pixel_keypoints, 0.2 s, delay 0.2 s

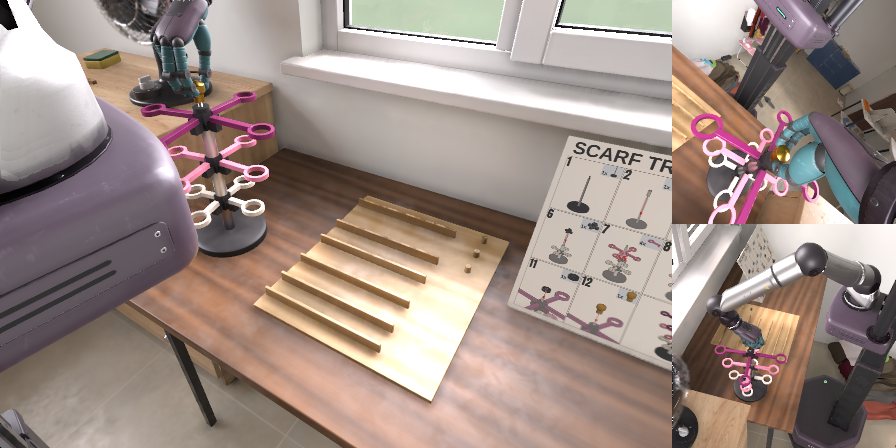R -241 -239 703, 3 79 61, -42 56 -71, 20, tips 15 29 124, 24 64 125, 6 64 125, -10 43 56, -22 41 51. Base. Camera 563, -3 -79 -61

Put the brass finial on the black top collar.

R342176500365288493355295507t502515496i499493498m500493498r500500500l500500500 B500500500
